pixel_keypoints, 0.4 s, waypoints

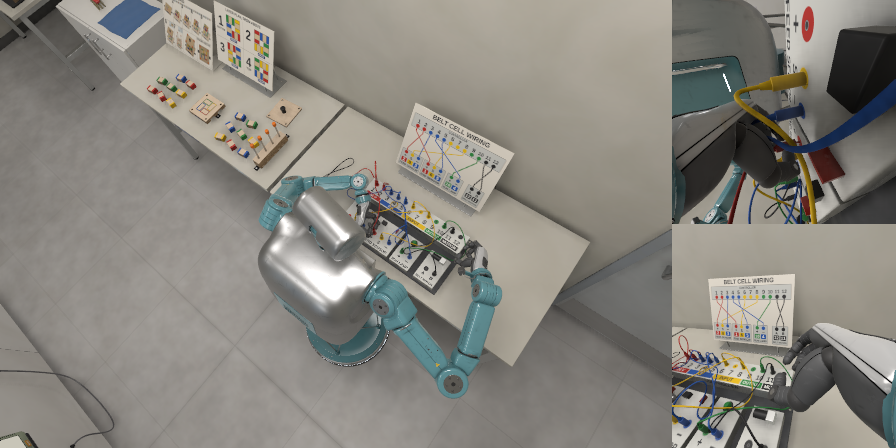R 434 95 1352, -41 -15 90, 69 -69 20, 9, tips 17 30 106, 18 64 108, 7 44 75. L 165 36 1616, 70 66 27, 60 -75 30, 8, tips 18 -30 107, 18 -63 108, 6 -44 71. Base. Camera 2387, -13 -39 -91

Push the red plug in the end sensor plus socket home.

R648551500621542501624537499t500500500m500500500 L518480492540505486536512487t500500500i500500500m500500503
